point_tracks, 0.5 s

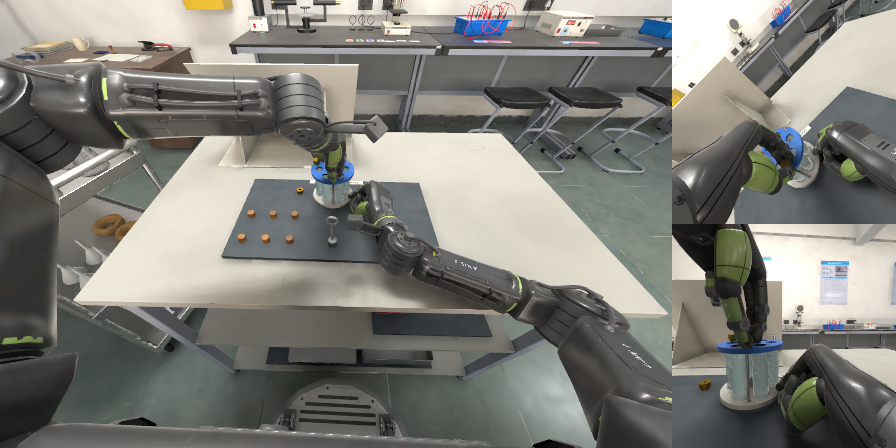R 41 -67 599, -52 -9 85, 35 -93 11, 0, tips 21 44 81, 17 50 125, 6 43 74, -10 41 66, -22 39 60. L -4 -109 520, 2 61 79, -25 77 -58, 6, tips 17 -38 124, 23 -57 124, 5 -61 125, -10 -43 56, -22 -42 51. Base. Head 2 48. Camera 1274, 0 -67 -74
0: (383.9, 196.4, 0.497)
1: (349.8, 200.3, 0.598)
2: (352.5, 193.1, 0.600)
3: (0.021, 0.044, 0.081)
4: (0.017, 0.050, 0.125)
5: (0.006, 0.043, 0.074)
6: (-0.010, 0.041, 0.066)
7: (-0.022, 0.039, 0.060)
10: (331.4, 122.4, 0.424)
11: (331.7, 177.7, 0.512)
12: (334.7, 170.0, 0.527)
13: (0.017, -0.038, 0.124)
14: (0.023, -0.057, 0.124)
15: (0.005, -0.061, 0.125)
16: (-0.010, -0.043, 0.056)
17: (-0.022, -0.042, 0.051)
base: (0.000, 0.000, 0.000)
head: (0.041, 0.838)

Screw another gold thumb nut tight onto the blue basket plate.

0: (383.3, 197.6, 0.502)
1: (349.6, 201.8, 0.603)
2: (352.3, 194.6, 0.605)
3: (0.021, 0.045, 0.080)
4: (0.016, 0.053, 0.125)
6: (-0.010, 0.040, 0.066)
7: (-0.022, 0.039, 0.061)
10: (329.3, 121.9, 0.428)
11: (330.6, 176.0, 0.518)
12: (335.7, 170.9, 0.527)
13: (0.012, -0.059, 0.114)
14: (0.022, -0.050, 0.122)
15: (0.006, -0.048, 0.120)
17: (-0.021, -0.042, 0.051)
